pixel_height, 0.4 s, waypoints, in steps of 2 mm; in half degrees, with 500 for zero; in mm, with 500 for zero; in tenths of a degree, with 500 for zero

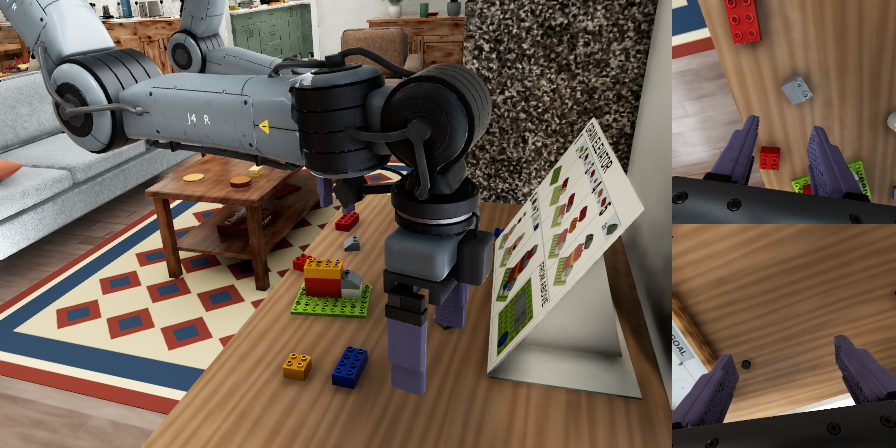R 71 308 407, 0 100 0, 50 0 86, 94. L -19 412 1006, 0 100 -1, 74 0 -67, 48. Base. Camera 1266, -2 41 91, 100 5 0

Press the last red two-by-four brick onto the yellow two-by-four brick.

R430342479 L346204400501464500500 B500500500
